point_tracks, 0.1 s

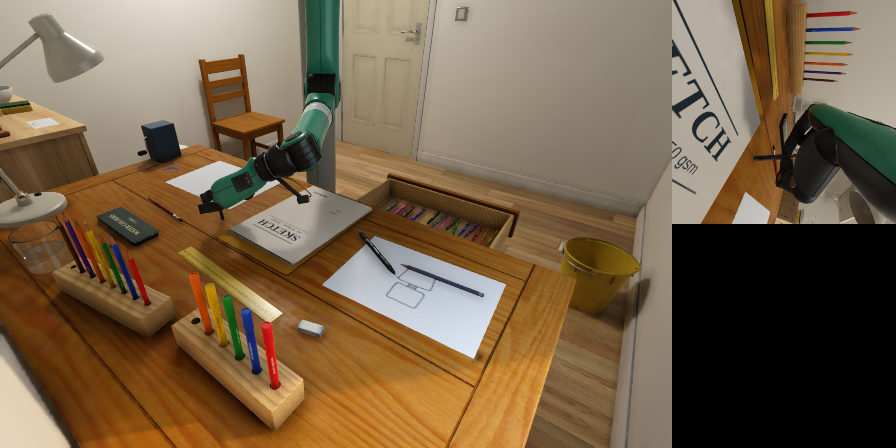R -297 -54 871, -63 14 77, -67 40 -62, 0, tips 24 47 132, 27 68 135, 9 56 79. Camera 580, 0 -85 -53
0: (234.2, 190.6, 0.780)
1: (217.8, 199.6, 0.878)
2: (210.6, 202.5, 0.865)
3: (0.024, 0.047, 0.132)
4: (0.027, 0.068, 0.135)
5: (0.009, 0.056, 0.079)

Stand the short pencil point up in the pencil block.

0: (234.1, 190.7, 0.780)
1: (218.0, 200.0, 0.878)
2: (210.7, 203.0, 0.866)
3: (0.026, 0.054, 0.129)
4: (0.028, 0.060, 0.131)
